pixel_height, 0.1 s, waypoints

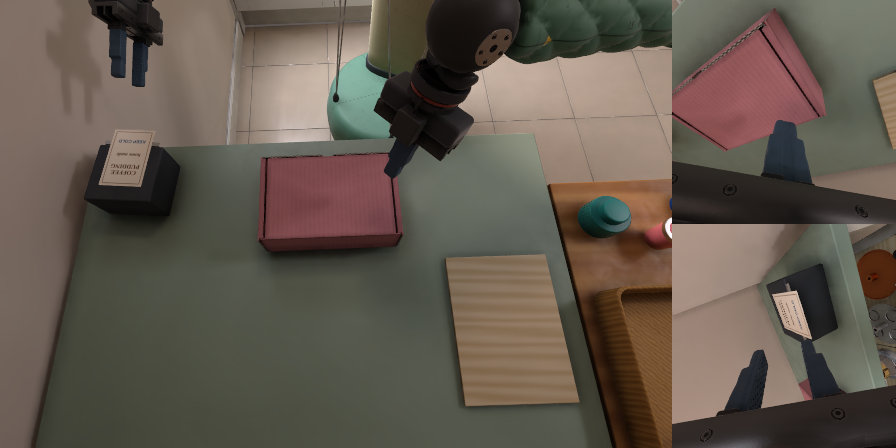R -371 483 441, -8 38 -92, 14 92 37, 36. L 76 462 245, -25 93 -27, 72 0 -69, 0. Base. Camera 624, -2 95 32, 100 2 0

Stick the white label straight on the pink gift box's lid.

R130086119500500501500 L393166161500500500501 B500501500
